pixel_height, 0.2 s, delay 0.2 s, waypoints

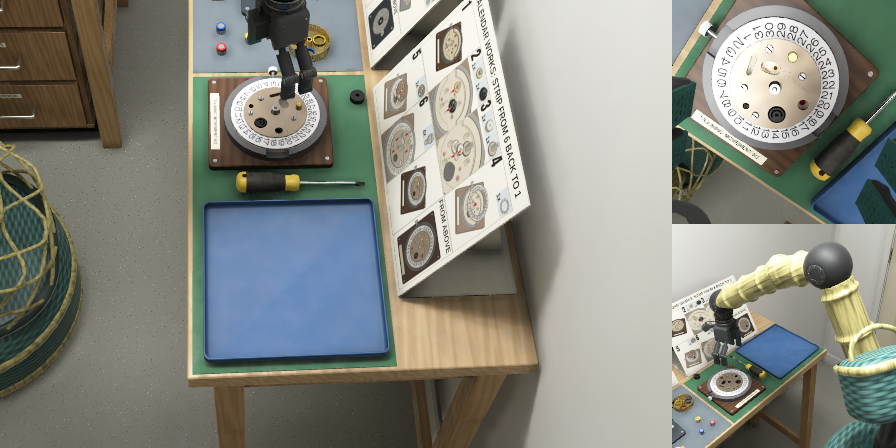R -7 1226 1052, -2 100 0, 45 1 -89, 112. Camera 1396, 6 85 53, 100 -7 0

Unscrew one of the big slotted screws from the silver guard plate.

R281067164500500499501
